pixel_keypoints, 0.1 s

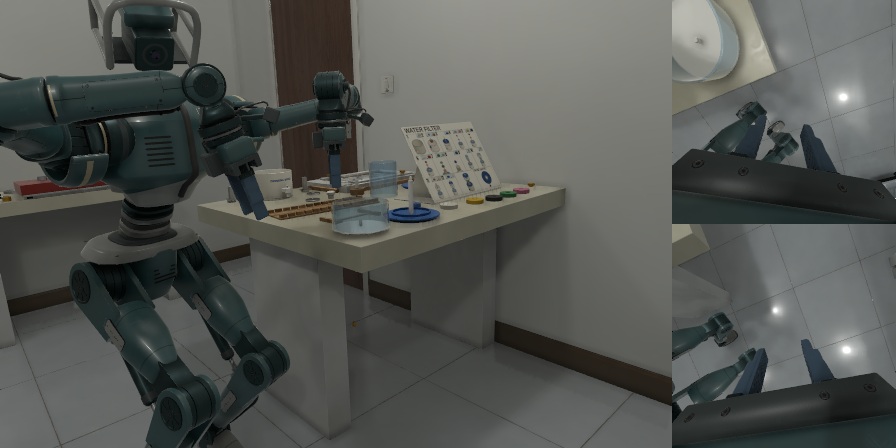R -137 -25 785, 30 88 36, 52 17 -84, 48. L -2 -99 1079, 6 97 22, 9 21 -97, 48. Base. Camera 1055, -6 -97 -22

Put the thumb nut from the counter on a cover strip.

R390375500410472500425480500 L495355500500437500497431500 B536483542
